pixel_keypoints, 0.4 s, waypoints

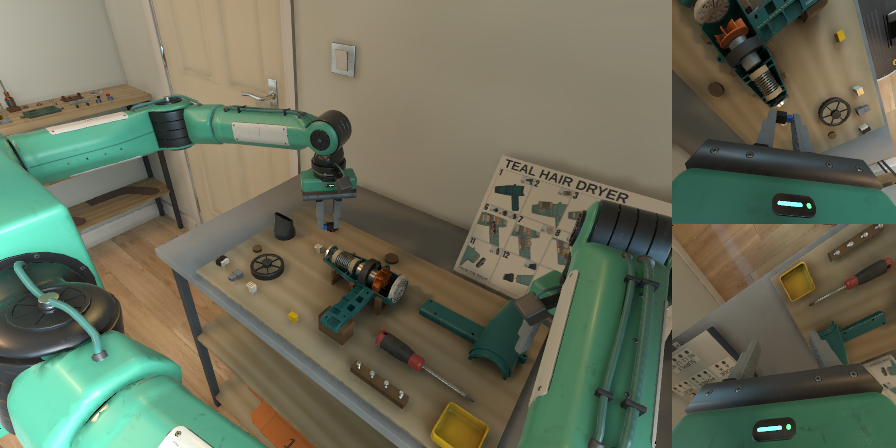R 284 188 502, -2 82 57, -51 -50 70, 72. L -18 -4 845, -2 82 58, -99 7 -13, 23. Base. Camera 651, 2 -81 -58

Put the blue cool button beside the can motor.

R748617501746754500683674500 L516446414506519432522525411 B500500500
